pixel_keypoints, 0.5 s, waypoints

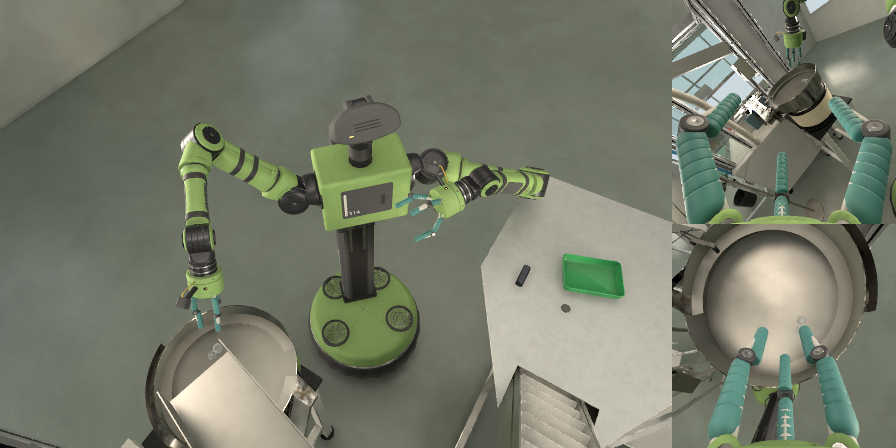R -312 246 1141, 3 92 38, -97 12 -22, 42. L 178 -9 1144, -89 44 -12, -40 -62 68, 102. Camera 1160, -7 -57 -82

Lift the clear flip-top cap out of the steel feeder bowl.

R358651492384675531360681542 L608463499556472499580517499
